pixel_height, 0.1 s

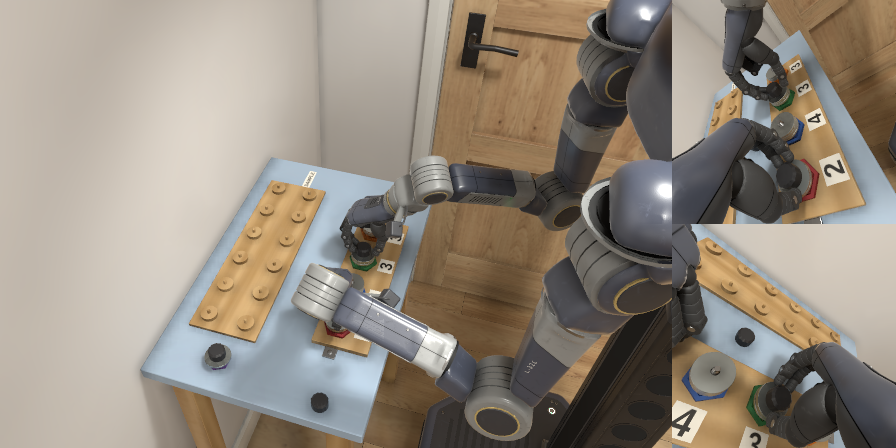R 55 879 792, 1 100 0, -91 1 42, 31, tips 15 24 125, 24 70 126, 6 70 125, -10 43 56, -22 41 51. L 3 883 631, 0 100 0, -11 0 -99, 31, tips 15 -24 124, 24 -70 125, 6 -70 126, -10 -41 58, -21 -40 52. Base. Camera 935, 0 72 70, 100 0 0

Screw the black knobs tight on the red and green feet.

R363246057499450501501t500500500i500500500m500499500r500499505l501499504 L338312052500451500501t500501500i500501500m500501500r500500504l500501503 B500500500
